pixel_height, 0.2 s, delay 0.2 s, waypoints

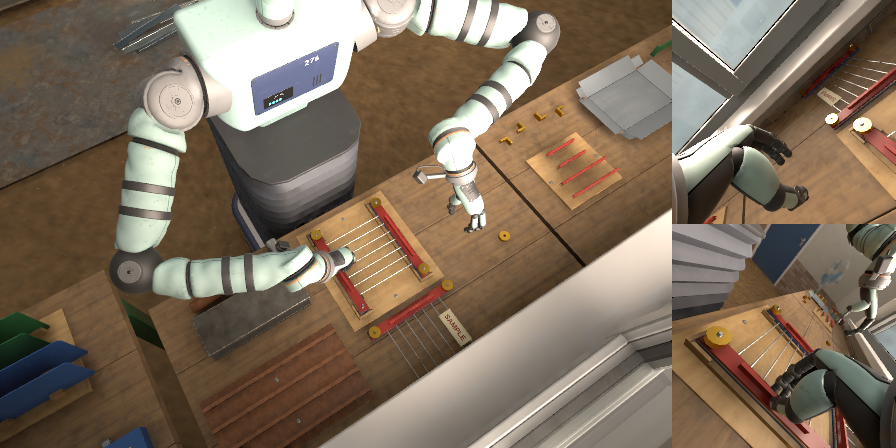R 6 969 347, 1 100 1, 86 -1 52, 1, tips 12 31 104, 19 44 105, 5 45 104. L 277 895 436, -1 100 -1, -66 0 75, 38, tips 13 -14 104, 21 -65 106, 5 -65 105. Base. Camera 1001, 0 90 43, 100 0 0

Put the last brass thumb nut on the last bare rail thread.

R338268029499500501499t502519493i498490495m501493497 L496218106500465499501t501500500i500500499m500500500 B500500500
